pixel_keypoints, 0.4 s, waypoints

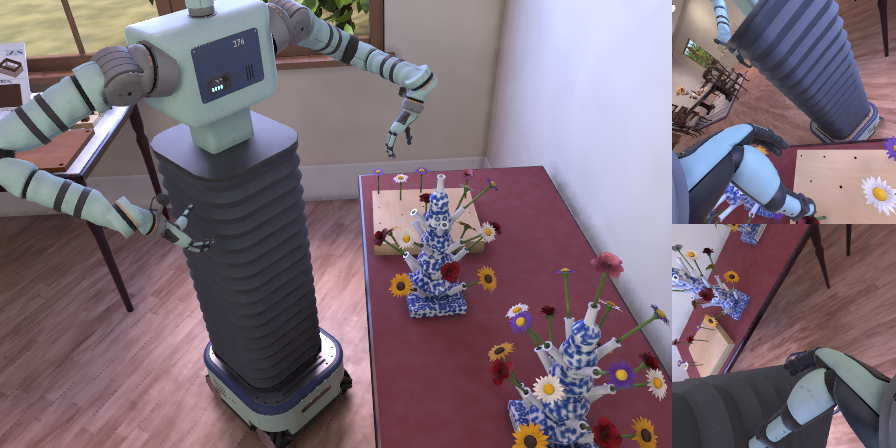R -334 2 1326, 43 -37 82, 43 89 18, 81, tips 13 -10 103, 18 89 104, 3 90 105. L 193 -227 1603, 16 75 64, 72 -53 45, 65, tips 13 0 104, 20 -78 105, 6 -78 105. Base. Camera 1781, -6 -80 -60

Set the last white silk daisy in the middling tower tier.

R332529500355473500374527500t500500500 L564352572574395567553410566t500500500i500500500 B500500500
